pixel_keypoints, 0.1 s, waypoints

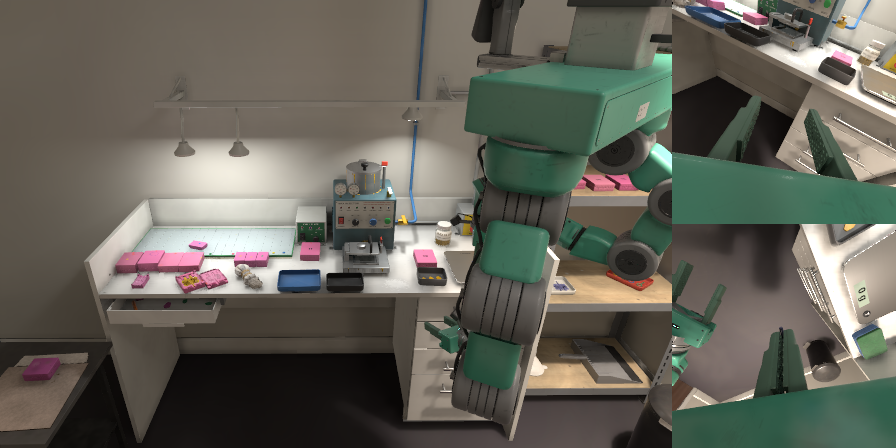R 427 122 1343, 0 90 44, 28 -42 86, 3. L 297 292 1309, -39 -14 91, 92 -18 36, 58. Base. Camera 1633, 0 -90 -44

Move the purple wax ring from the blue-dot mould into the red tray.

R644506500638560503638556498 L625667500609640500588650501 B481476506
